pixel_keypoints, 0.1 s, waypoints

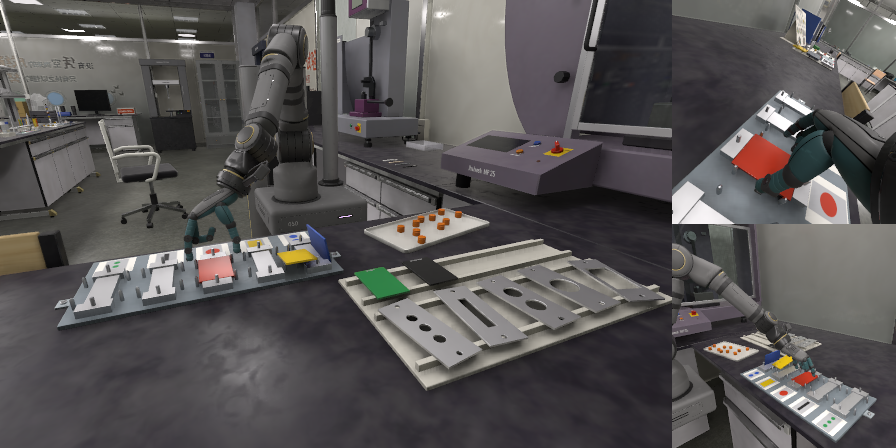R -220 49 624, 14 99 2, -93 14 -35, 46, tips 12 -1 105, 12 79 106, 5 36 62. Base. Camera 1112, -1 -94 -35

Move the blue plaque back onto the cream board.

R426405520452495532435503549t500521500i500481500m500500499 B500500500
